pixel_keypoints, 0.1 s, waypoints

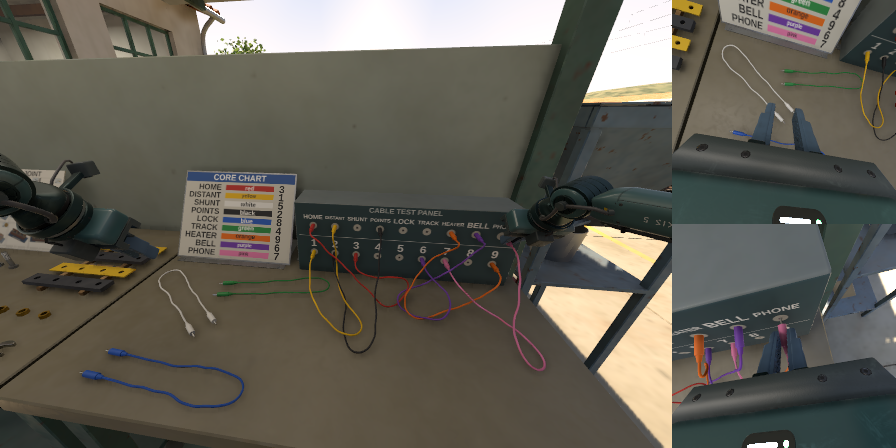R 438 39 594, 9 41 91, 99 5 -12, 11. L -358 50 435, 9 46 89, 99 4 -12, 26. Base. Camera 465, 0 -90 -43

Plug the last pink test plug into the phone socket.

R703490512666519509674520511 L237496499317540502296538501 B500500500
